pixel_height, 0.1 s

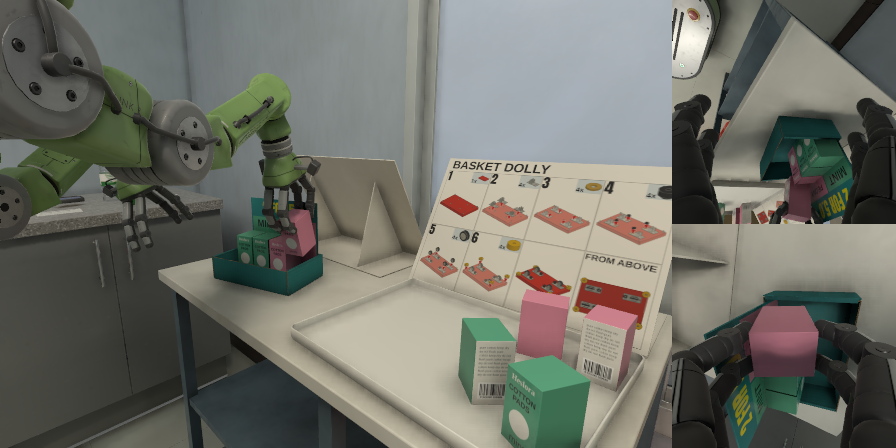R -91 176 806, 15 95 26, -47 30 -83, 51, tips 18 -34 146, 18 34 146, -18 33 146, -18 -34 146. L -394 205 846, 36 93 10, 23 -19 96, 126, tips 19 74 147, 18 -74 146, -18 -74 146, -18 74 147. Base. Camera 320, 0 23 97, 100 1 0

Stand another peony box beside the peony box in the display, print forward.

R295232113500500500485t500509498i500487498m500487497r500513498 L163228115500500500499t499500499i500500501m500500500r500500500 B500500500
